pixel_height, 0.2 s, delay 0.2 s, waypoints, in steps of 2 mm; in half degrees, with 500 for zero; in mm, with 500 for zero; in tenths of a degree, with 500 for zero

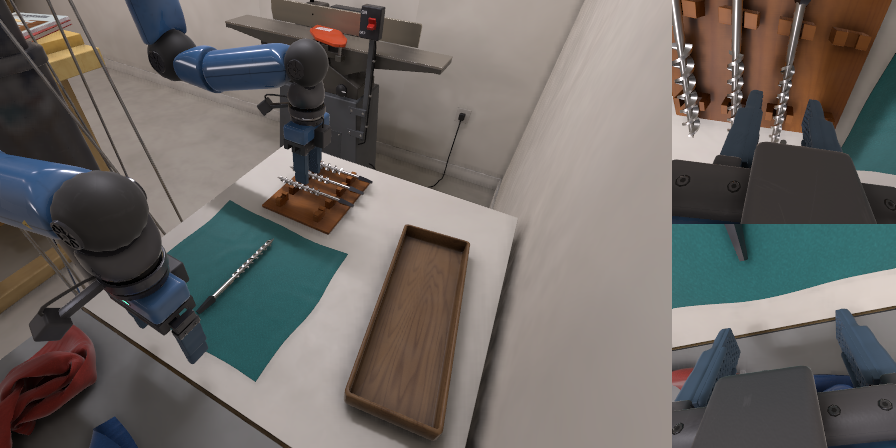R -209 444 243, 0 100 0, 86 0 -50, 88. L -42 429 617, 0 100 0, -49 0 -87, 38. Base. Camera 1323, 3 69 73, 100 -4 0

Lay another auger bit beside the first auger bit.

R170331440500501500500 L308175442499501500500 B500500500
